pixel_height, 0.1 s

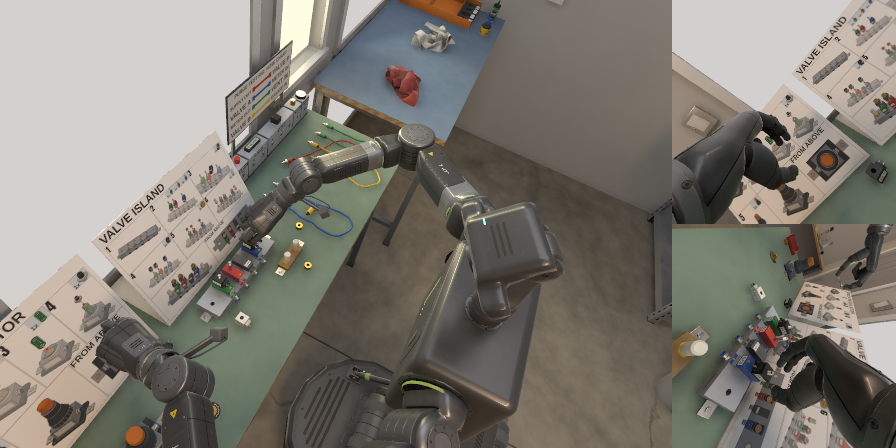R -65 948 656, -45 87 22, -43 0 -90, 28, tips 15 25 124, 24 68 125, 7 69 126, -10 41 63, -22 40 56. L -258 839 290, -40 91 12, 70 39 -61, 39, tips 15 -20 125, 24 -74 126, 6 -74 125, -10 -40 66, -21 -39 60. Base. Camera 1065, 14 79 59, 99 -17 0

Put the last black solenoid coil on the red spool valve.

R258216129500500502499t500500500i500500500m500500500r500500501l501500502 L138331217503474477501t500501500i500500500m500499500r500500500l500500500 B500500500
